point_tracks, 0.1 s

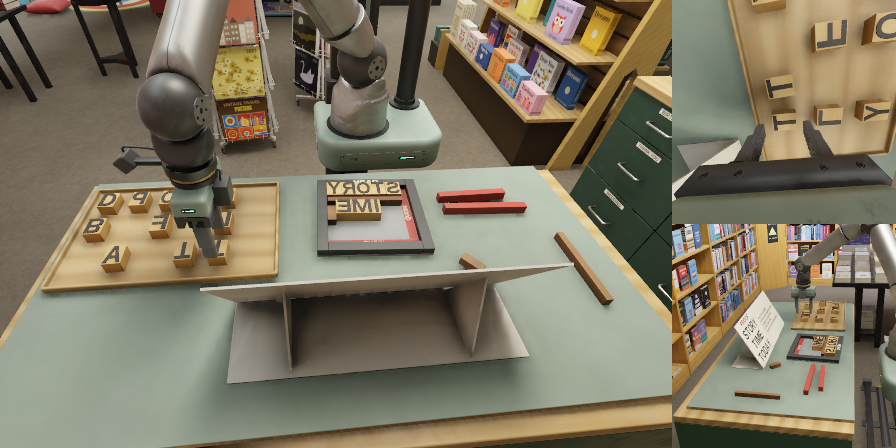R -200 20 588, -2 71 70, -7 -70 71, 54. Camera 498, 2 -72 -70
0: (193.9, 175.9, 0.504)
1: (208.4, 252.2, 0.561)
2: (216.3, 219.5, 0.614)

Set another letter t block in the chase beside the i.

0: (195.0, 179.3, 0.508)
1: (209.2, 254.8, 0.565)
2: (217.1, 222.0, 0.618)
